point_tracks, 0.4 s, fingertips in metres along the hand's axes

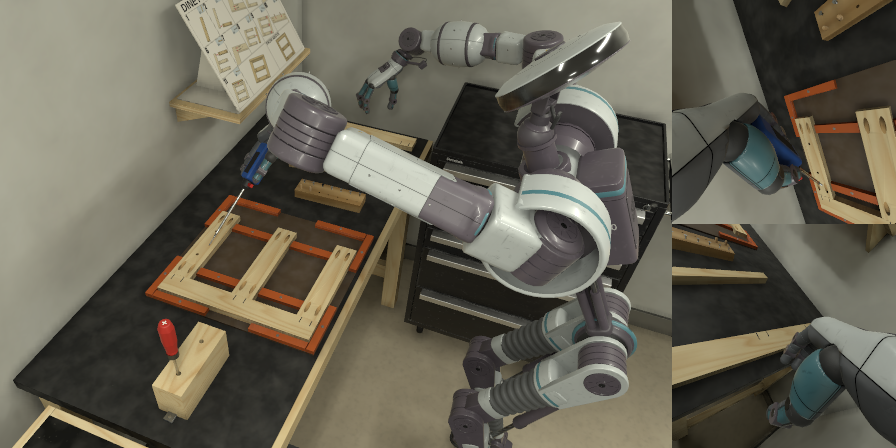R 153 -422 2113, -3 75 66, -96 16 -23, 69, tips 21 13 153, 30 103 155, 5 103 155. L -220 -133 1569, -50 86 -6, 38 16 -91, 34, tips 28 -31 153, 29 -88 155, 6 -84 153. Base. Camera 1154, 3 -75 -66
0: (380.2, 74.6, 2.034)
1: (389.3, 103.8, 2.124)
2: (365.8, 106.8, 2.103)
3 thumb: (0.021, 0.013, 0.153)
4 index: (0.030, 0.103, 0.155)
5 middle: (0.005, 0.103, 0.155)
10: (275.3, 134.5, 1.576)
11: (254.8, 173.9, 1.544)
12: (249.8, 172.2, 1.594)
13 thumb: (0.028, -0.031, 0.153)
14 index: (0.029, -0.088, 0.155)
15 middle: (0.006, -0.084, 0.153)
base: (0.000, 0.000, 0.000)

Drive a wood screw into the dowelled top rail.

0: (380.1, 74.6, 2.034)
1: (389.2, 103.9, 2.124)
2: (365.7, 106.8, 2.104)
10: (257.2, 151.0, 1.666)
11: (240.0, 184.5, 1.606)
12: (232.3, 185.0, 1.635)
13 thumb: (0.027, -0.066, 0.141)
14 index: (0.029, -0.063, 0.148)
15 middle: (0.007, -0.071, 0.148)
